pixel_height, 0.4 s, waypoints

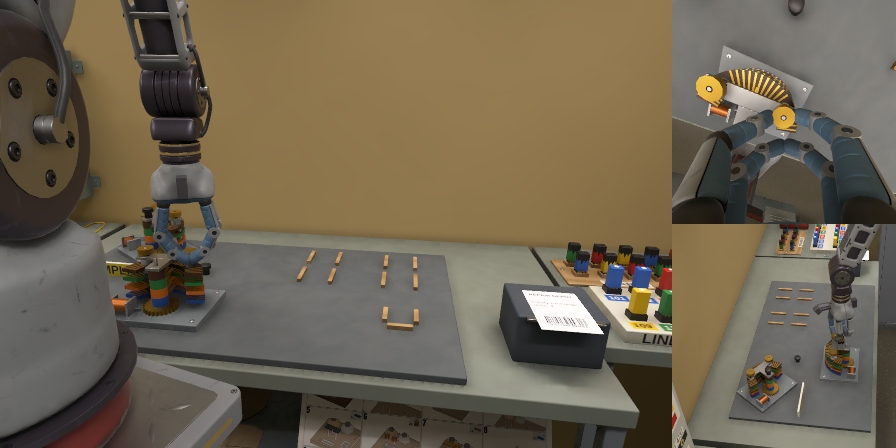R -234 274 690, 0 100 -1, 96 1 28, 18, tips 18 -17 147, 18 17 147, -18 5 142, -18 -5 142. Base. Camera 388, 0 31 95, 100 -1 0

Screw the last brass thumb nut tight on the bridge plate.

R189252114501505500485t501528486i498460477m500476485r500524485 B500500500
